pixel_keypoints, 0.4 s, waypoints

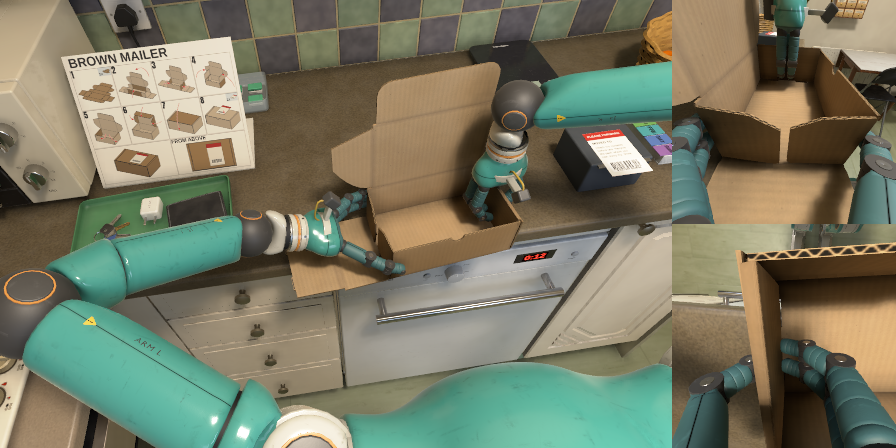R 281 -25 822, 9 61 79, -96 26 -9, 5, tips 0 -19 143, 12 3 144, -12 3 143. L 81 12 781, 92 -1 39, 27 75 -61, 126, tips 0 83 141, 12 -81 142, -12 -80 143. Base. Camera 1617, -5 -62 -79

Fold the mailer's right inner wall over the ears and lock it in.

R674405502658475501649478500t500515495i500487495m500489496 L481511500559558500532464500t500499500i500495497m500501500 B500500500
